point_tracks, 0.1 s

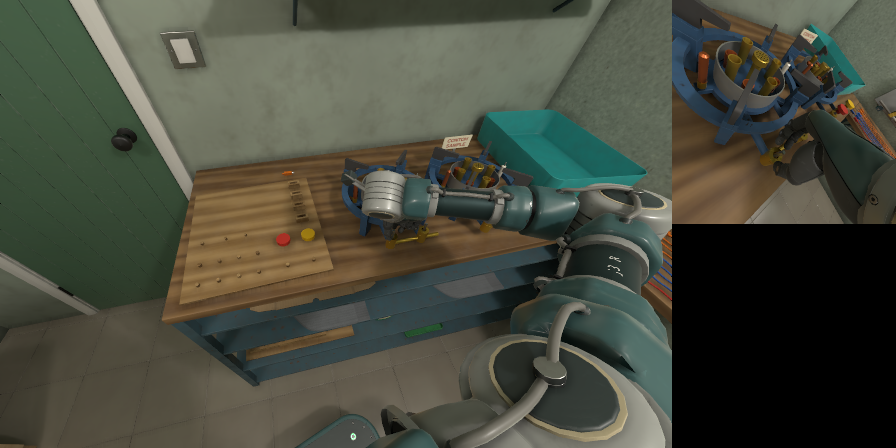R 148 17 647, 0 67 75, 71 -53 47, 23, tips 12 27 125, 25 65 125, 6 67 126, -10 43 56, -22 42 51. Base. Head -28 48. Camera 582, 0 -67 -75
0: (401.8, 194.7, 0.557)
1: (387.4, 234.4, 0.636)
2: (397.7, 225.3, 0.657)
3: (0.012, 0.027, 0.125)
4: (0.025, 0.065, 0.125)
5: (0.006, 0.067, 0.126)
6: (-0.010, 0.043, 0.056)
7: (-0.022, 0.042, 0.051)
base: (0.000, 0.000, 0.000)
head: (-0.488, 0.838)

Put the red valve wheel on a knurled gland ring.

0: (400.6, 188.1, 0.544)
1: (384.6, 231.0, 0.620)
2: (398.0, 219.3, 0.646)
3: (0.014, 0.021, 0.125)
4: (0.024, 0.072, 0.125)
5: (0.006, 0.072, 0.126)
6: (-0.010, 0.042, 0.059)
7: (-0.022, 0.040, 0.055)
